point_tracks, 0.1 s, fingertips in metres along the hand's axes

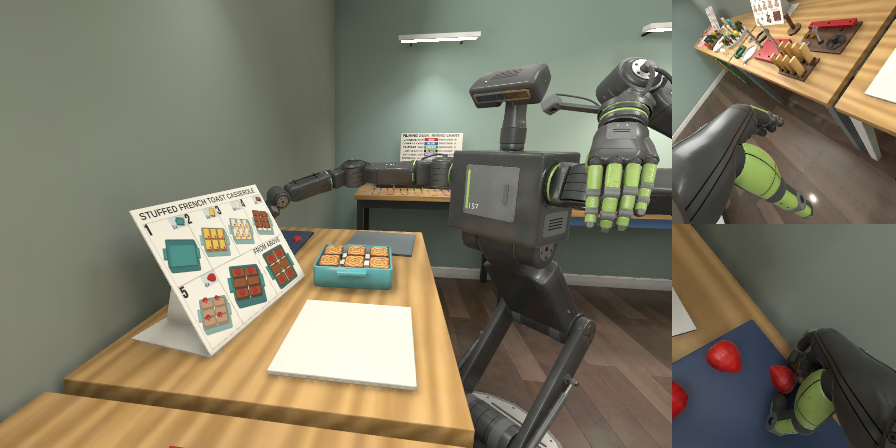R -293 108 1209, 0 97 24, -99 4 -16, 26, tips 16 19 106, 16 76 107, 6 43 74, -10 40 66, -21 39 59. L 391 -15 534, -1 97 22, 57 -18 80, 96, tips 15 12 123, 21 -106 124, 4 -106 125, -13 -107 122, -28 -104 102. Base. Camera 1247, 0 -97 -23
0: (246.8, 220.5, 1.181)
1: (255.9, 254.4, 1.213)
2: (242.0, 255.2, 1.205)
3 thumb: (0.016, 0.019, 0.106)
4 index: (0.016, 0.076, 0.107)
5 middle: (0.006, 0.043, 0.074)
6 ring: (-0.010, 0.040, 0.066)
7 little: (-0.021, 0.039, 0.059)
10: (609.4, 130.7, 0.507)
11: (594.1, 207.6, 0.581)
12: (595.3, 219.6, 0.488)
13 thumb: (0.015, 0.012, 0.123)
14 index: (0.021, -0.106, 0.124)
15 middle: (0.004, -0.106, 0.125)
16 ring: (-0.013, -0.107, 0.122)
17 little: (-0.028, -0.104, 0.102)
base: (0.000, 0.000, 0.000)

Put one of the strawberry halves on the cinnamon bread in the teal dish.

0: (246.8, 220.4, 1.181)
1: (254.8, 254.4, 1.212)
2: (243.1, 255.0, 1.206)
3 thumb: (0.017, 0.022, 0.106)
4 index: (0.017, 0.072, 0.108)
6 ring: (-0.010, 0.040, 0.065)
7 little: (-0.021, 0.039, 0.060)
10: (609.6, 130.8, 0.507)
11: (594.2, 207.6, 0.581)
12: (595.3, 219.6, 0.488)
